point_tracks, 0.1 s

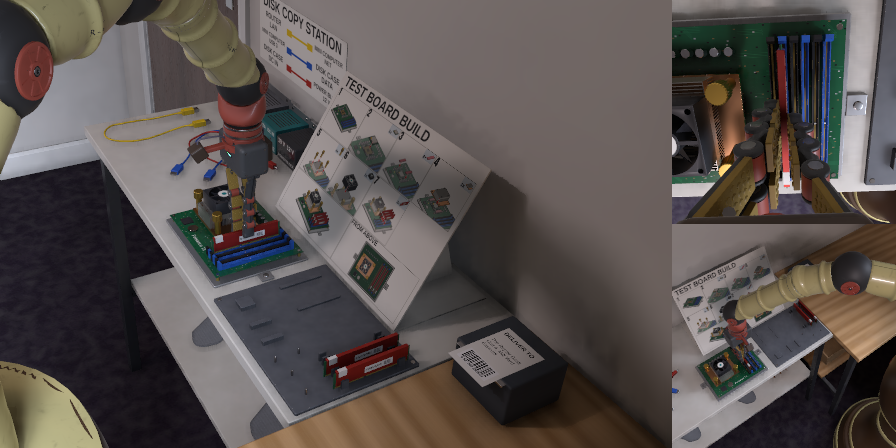R -160 2 1387, -4 83 56, 51 50 -70, 5. Camera 830, 4 -83 -55
0: (243.1, 165.3, 1.320)
1: (241.9, 220.7, 1.396)
2: (247.9, 227.8, 1.378)

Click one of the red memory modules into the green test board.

0: (242.9, 176.1, 1.328)
1: (242.5, 231.5, 1.401)
2: (247.4, 237.3, 1.387)
